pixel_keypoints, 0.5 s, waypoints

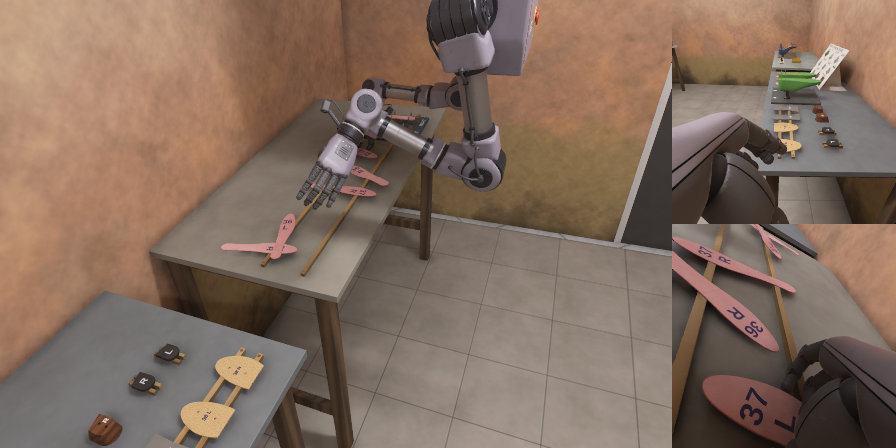R 92 -259 1748, 13 83 54, -80 41 -44, 33, tips 15 13 112, 24 79 113, 5 43 74, -11 40 66, -27 38 60. L -63 -90 1117, -54 66 52, 13 -55 83, 96, tips 15 12 123, 26 -105 124, 5 -106 125, -16 -106 122, -40 -102 103. Base. Camera 1628, -9 -81 -58

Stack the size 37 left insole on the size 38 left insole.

R521347500528391498519396502t501510497i500492497m500500500r500500500l500500500 B500500500
